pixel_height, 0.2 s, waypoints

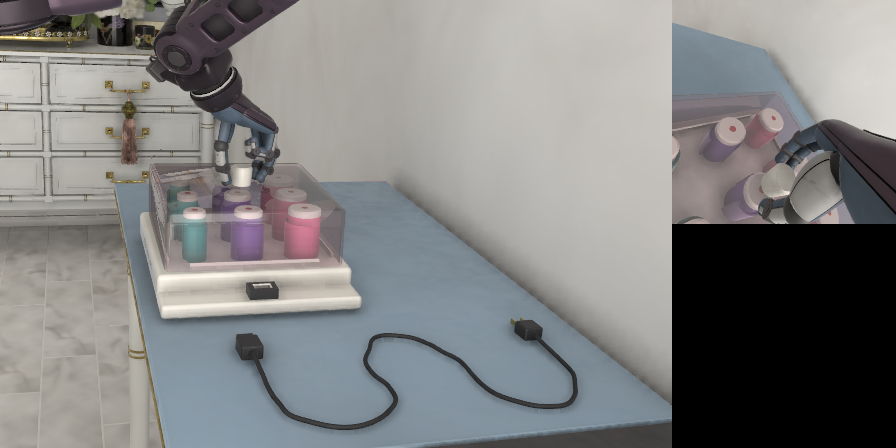R -103 290 1119, 0 100 0, 74 0 67, 36, tips 13 15 104, 20 64 105, 5 64 105, -8 34 53, -18 33 47. Base. Camera 418, 2 30 95, 100 -7 0

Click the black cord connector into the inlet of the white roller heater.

R241172129500500500501t500500500i500500500m500500499r500500502l500500501 B500500500
